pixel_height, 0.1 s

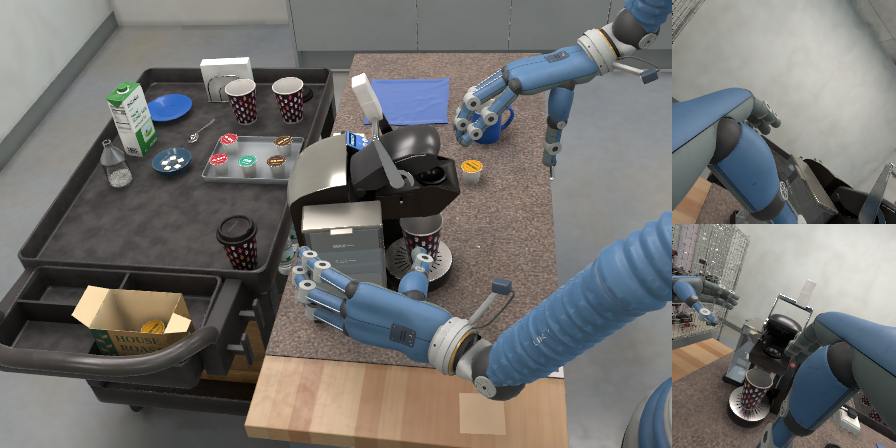R 256 870 1158, -39 90 -19, -92 -40 -1, 154, tips 26 -17 196, 37 167 198, 7 168 200, -22 168 194. L -42 879 883, -23 16 96, 96 23 18, 154, tips 27 28 191, 37 -178 192, 7 -178 194, -22 -179 187. Camera 1156, -7 67 74, 99 10 0

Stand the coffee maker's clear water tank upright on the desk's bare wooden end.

R504151280517491501500t500500500 L350247268499500499500t500500500i500500500m500500500r500500500
